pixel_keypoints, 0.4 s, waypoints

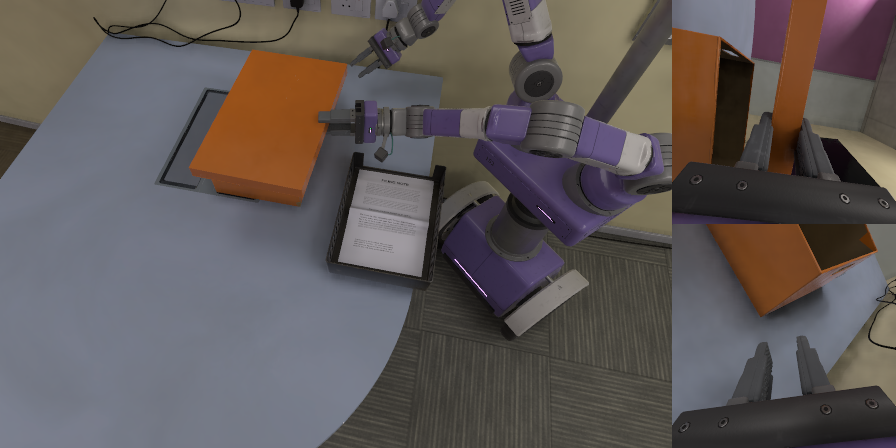R 67 -464 1328, -76 39 52, -60 -74 -32, 30. L -28 -236 1043, -100 1 2, -2 -52 -85, 28. Camera 1769, -2 -51 -86

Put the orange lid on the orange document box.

R554230500 L523289564474286574475296550
